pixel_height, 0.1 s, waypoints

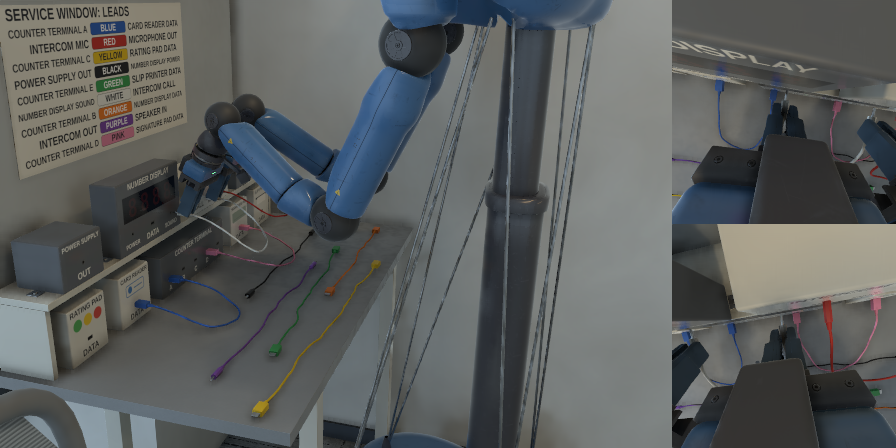R -283 453 1555, -40 91 12, 28 0 96, 10. L -323 451 1428, -41 90 12, 29 0 96, 10. Base. Camera 655, 0 32 95, 100 -1 0

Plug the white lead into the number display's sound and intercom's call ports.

R214192203500500500491 L186208202500500500490 B501500500
